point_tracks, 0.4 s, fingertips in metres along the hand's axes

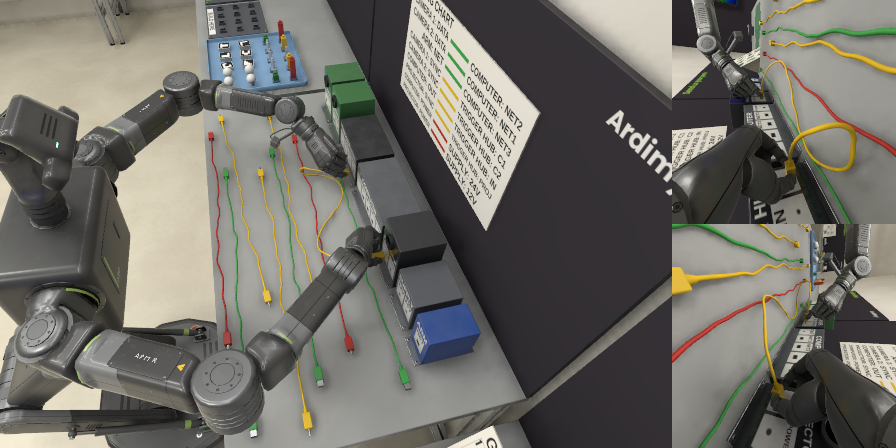R 100 76 1028, 66 27 70, -32 -74 59, 2, tips 19 36 124, 16 59 125, 6 46 62, -10 43 56, -22 42 51. L 20 -153 1212, 70 34 63, -18 -77 62, 3, tips 16 -34 124, 17 -59 125, 7 -45 62, -10 -43 56, -22 -42 51. Base. Camera 1777, 0 -63 -78
0: (344.5, 242.1, 0.944)
1: (378.1, 257.8, 1.021)
2: (374.6, 250.7, 1.034)
3 thumb: (0.019, 0.036, 0.124)
4 index: (0.016, 0.059, 0.125)
5 middle: (0.006, 0.046, 0.062)
6 ring: (-0.010, 0.043, 0.056)
7 little: (-0.022, 0.042, 0.051)
10: (311.4, 150.4, 1.136)
11: (341.3, 166.5, 1.219)
12: (342.9, 172.1, 1.205)
13 thumb: (0.016, -0.034, 0.124)
14 index: (0.017, -0.059, 0.125)
15 middle: (0.007, -0.045, 0.062)
16 ring: (-0.010, -0.043, 0.056)
17 little: (-0.022, -0.042, 0.051)
base: (0.000, 0.000, 0.000)

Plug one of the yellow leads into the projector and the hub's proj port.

0: (349.0, 242.3, 0.945)
1: (382.4, 257.6, 1.022)
2: (379.2, 251.1, 1.034)
3 thumb: (0.019, 0.067, 0.108)
4 index: (0.022, 0.027, 0.109)
6 ring: (-0.010, 0.042, 0.056)
7 little: (-0.021, 0.041, 0.052)
10: (312.6, 150.4, 1.137)
11: (342.5, 166.7, 1.219)
12: (343.9, 171.5, 1.207)
13 thumb: (0.016, -0.050, 0.119)
14 index: (0.019, -0.043, 0.119)
15 middle: (0.006, -0.045, 0.063)
17 little: (-0.021, -0.041, 0.051)
